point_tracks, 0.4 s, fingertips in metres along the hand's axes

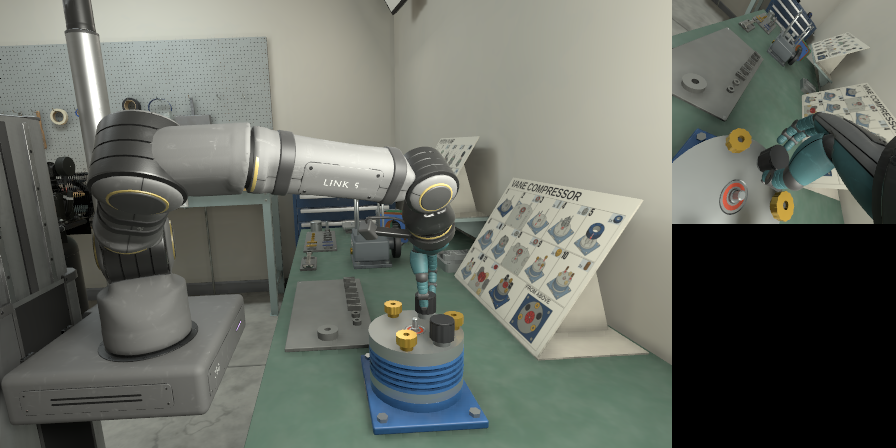R 139 111 609, 6 98 19, 31 -19 93, 40, tips 12 13 105, 20 65 105, 5 66 106. Base. Camera 368, -4 -98 -20
0: (423.3, 218.4, 0.587)
1: (422.4, 301.6, 0.581)
2: (426.2, 287.5, 0.637)
3 thumb: (0.012, 0.013, 0.105)
4 index: (0.020, 0.065, 0.105)
5 middle: (0.005, 0.066, 0.106)
base: (0.000, 0.000, 0.000)

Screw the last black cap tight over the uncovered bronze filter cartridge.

0: (424.8, 219.8, 0.584)
1: (436.7, 300.1, 0.589)
2: (413.1, 291.1, 0.627)
3 thumb: (0.012, 0.020, 0.105)
4 index: (0.020, 0.059, 0.105)
5 middle: (0.006, 0.058, 0.106)
